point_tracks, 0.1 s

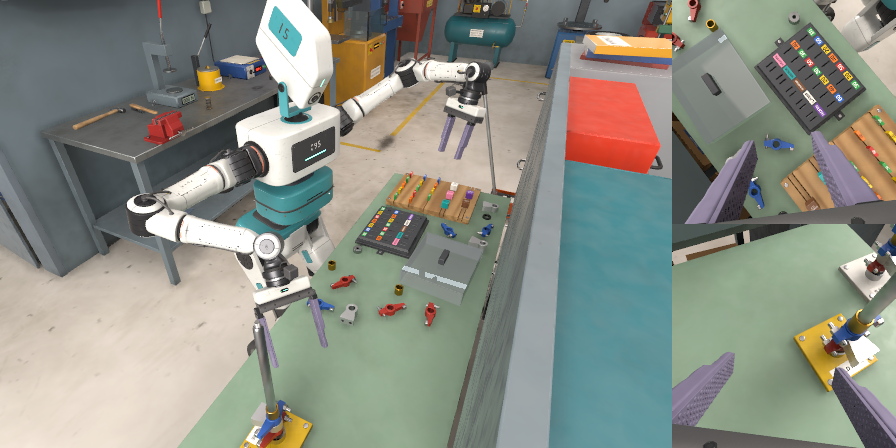R -85 298 924, 26 96 3, -89 26 -36, 112. L 389 -246 1349, -20 87 46, -55 -49 68, 63. Base. Camera 917, 0 -82 -58
0: (284.7, 301.2, 0.920)
1: (324.0, 340.0, 0.949)
2: (271.7, 361.2, 0.900)
10: (461.2, 115.9, 1.294)
11: (440.2, 146.5, 1.377)
12: (458.3, 155.3, 1.320)
base: (0.000, 0.000, 0.000)

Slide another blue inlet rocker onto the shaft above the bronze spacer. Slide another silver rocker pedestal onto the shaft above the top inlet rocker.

0: (281.9, 299.0, 0.934)
1: (323.2, 329.6, 0.982)
2: (279.0, 359.4, 0.912)
10: (465.7, 122.5, 1.334)
11: (444.3, 153.5, 1.403)
12: (465.7, 160.5, 1.357)
